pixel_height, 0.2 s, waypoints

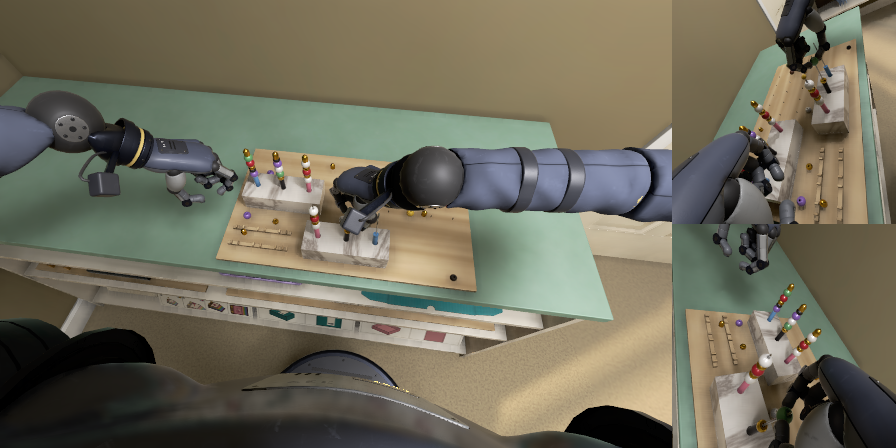R 25 469 288, -6 100 -4, -61 0 79, 5, tips 18 33 106, 18 59 108, 7 45 63, -10 43 56, -22 42 51. L -226 449 317, 3 100 -6, -89 0 -46, 11, tips 17 -28 107, 17 -65 108, 6 -44 74, -10 -40 66, -22 -39 59. Base. Head 8 60. Camera 609, 0 86 50, 100 0 0

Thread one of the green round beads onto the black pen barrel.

R347223116500500500495t500505498i501493496m500500500r500500500l500500500 L212197160500500500499i500500500m500500501r500500499l500500499 B500500500
